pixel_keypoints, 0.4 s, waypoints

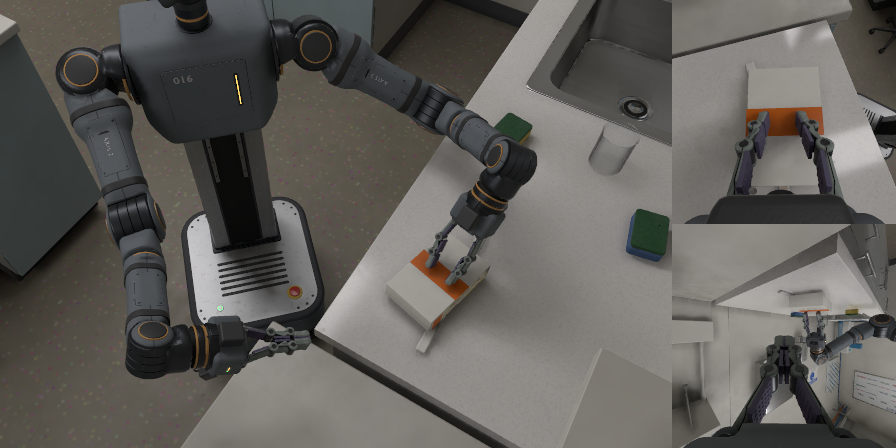R -59 185 1004, 90 2 43, -24 -81 54, 0. L 196 78 1157, -43 79 45, -69 -60 40, 39. Camera 1079, 0 -55 -83

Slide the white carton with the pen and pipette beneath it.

R389680500464684499461663501 L645472513598534514625566513
